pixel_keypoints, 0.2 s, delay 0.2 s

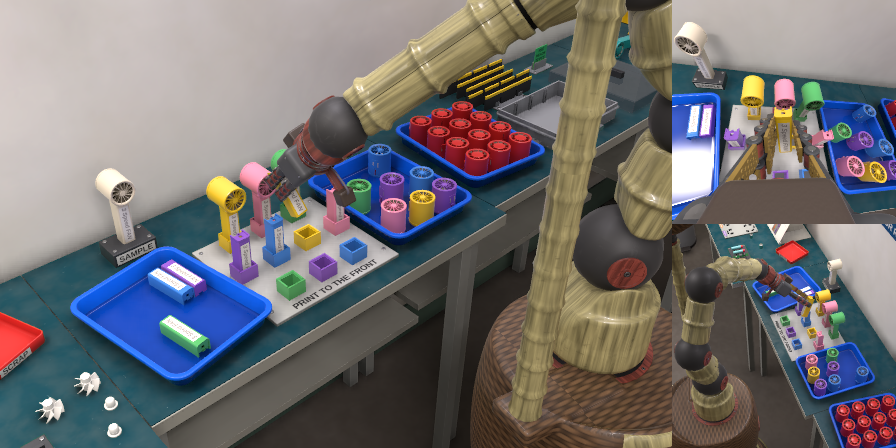R -83 -72 1287, -31 21 93, 74 -55 38, 24. Base. Camera 1660, -1 -82 -58

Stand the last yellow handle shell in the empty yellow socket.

R513447551465454538483440539 B500500500
